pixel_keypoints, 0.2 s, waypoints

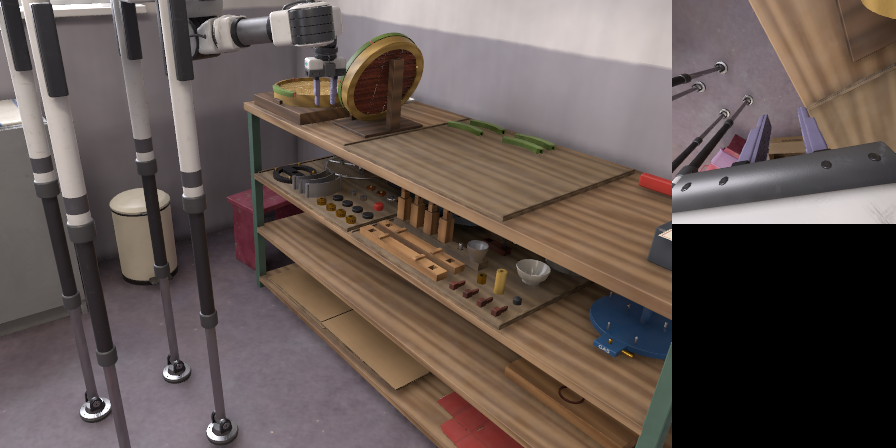R -32 -362 1664, -2 90 44, 95 -13 30, 36. Base. Camera 1365, 2 -90 -44

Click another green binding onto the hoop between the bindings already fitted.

R509256479499321478516319482 B500500500
